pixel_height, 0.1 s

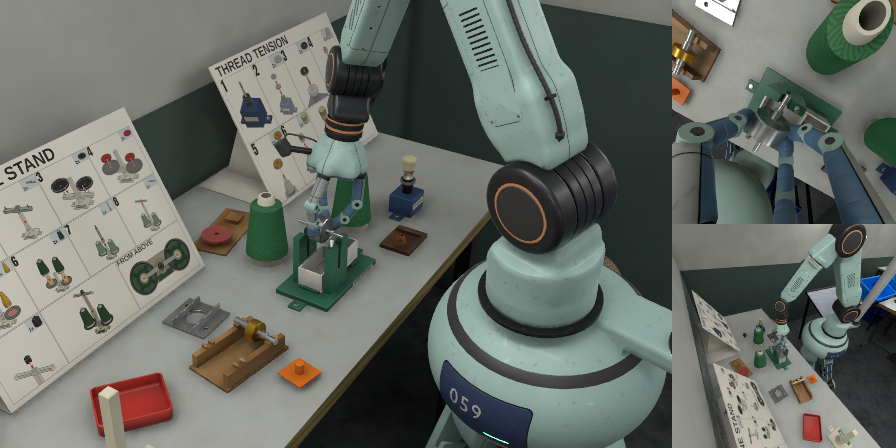R 7 690 1143, -13 99 -10, 50 16 85, 28, tips 0 -45 147, 7 8 147, -7 7 147. Base. Camera 808, 2 52 85, 100 -3 0

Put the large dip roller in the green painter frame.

R327222113500500500485t500519496i495492497m506487494
